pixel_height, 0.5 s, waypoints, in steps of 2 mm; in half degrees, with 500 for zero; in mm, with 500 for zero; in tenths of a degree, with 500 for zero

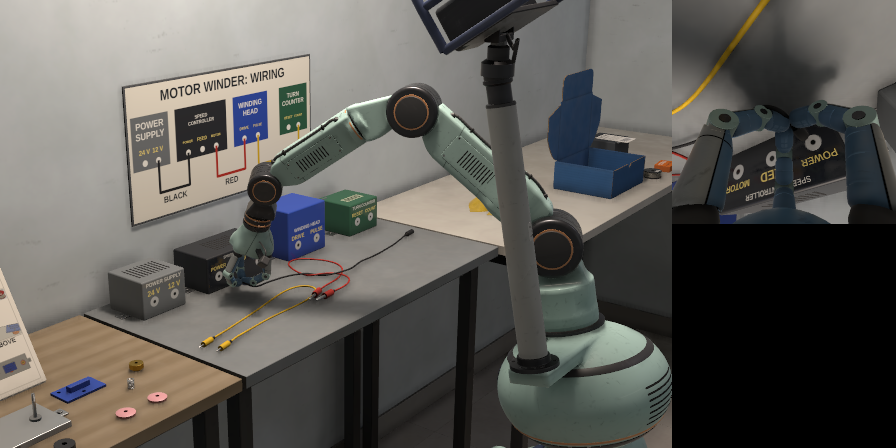R -207 785 2007, -24 95 18, -95 -27 14, 2, tips 0 -3 132, 12 8 133, -9 6 131. Base. Camera 1616, 0 31 95, 100 0 0

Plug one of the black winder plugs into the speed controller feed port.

R239282415500500500498t500503497i495496496m502499498 B500500500
